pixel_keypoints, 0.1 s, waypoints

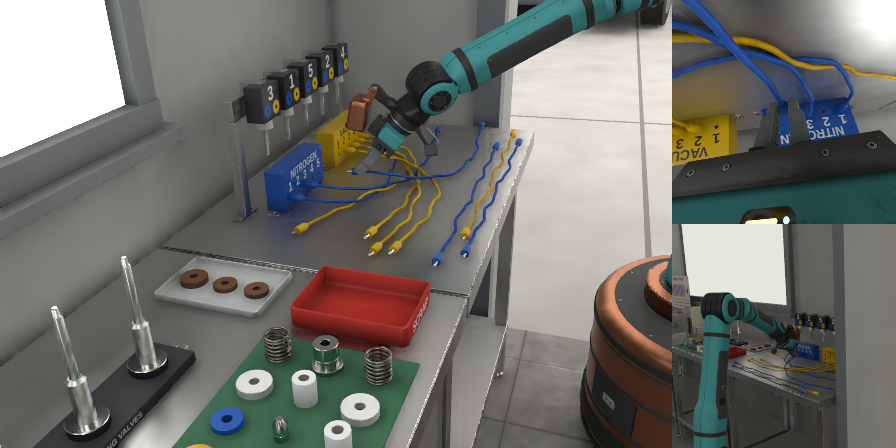R 56 -120 1372, -59 66 47, -21 43 -88, 13. Camera 1349, -6 -90 -44

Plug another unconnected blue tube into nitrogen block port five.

R541362521510417522507422531
